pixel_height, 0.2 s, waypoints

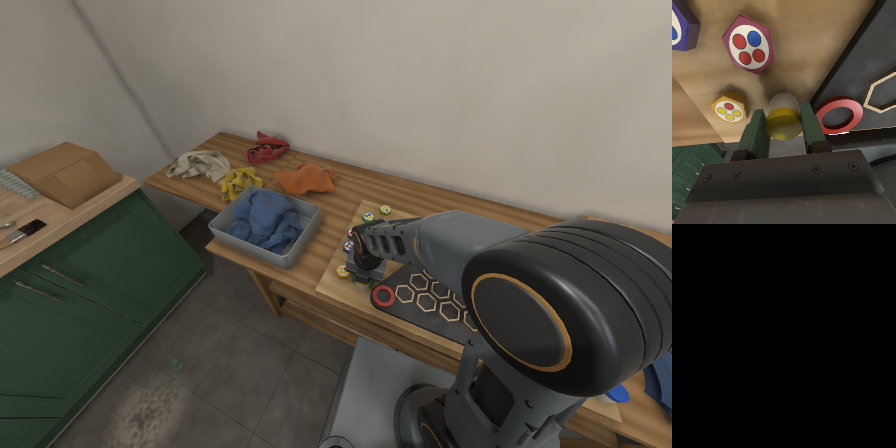R 79 582 295, 1 100 -1, 93 -1 -36, 39. Base. Camera 635, 0 76 65, 100 0 0

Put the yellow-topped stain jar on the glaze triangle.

R364274070500500500494 B500500500
